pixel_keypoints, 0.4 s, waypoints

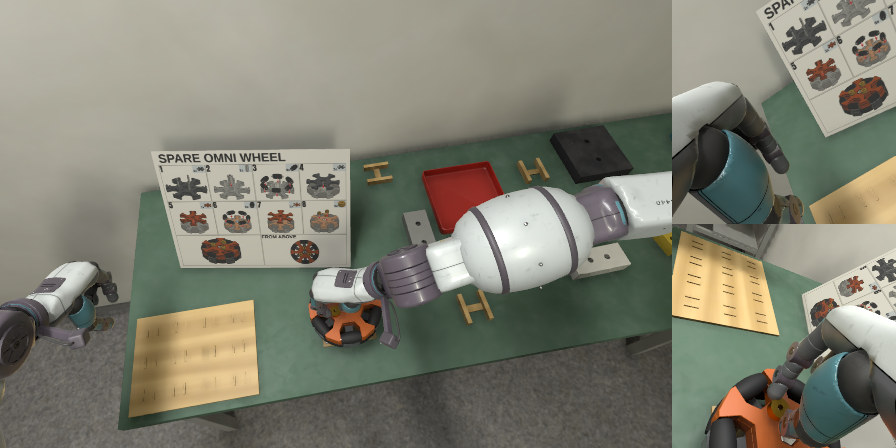R -1 174 829, -1 50 86, -94 -30 17, 0, tips 10 46 153, 34 72 155, 9 55 92. L -416 153 735, 3 50 86, 13 85 -50, 14, tips 21 -34 153, 23 -82 155, 8 -54 93. Base. Camera 1687, -3 -51 -86

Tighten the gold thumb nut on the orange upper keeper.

R499592500t513503499i491497498m500500500 L233586500271639498274608502t500500500i500500500m500500500 B500500500
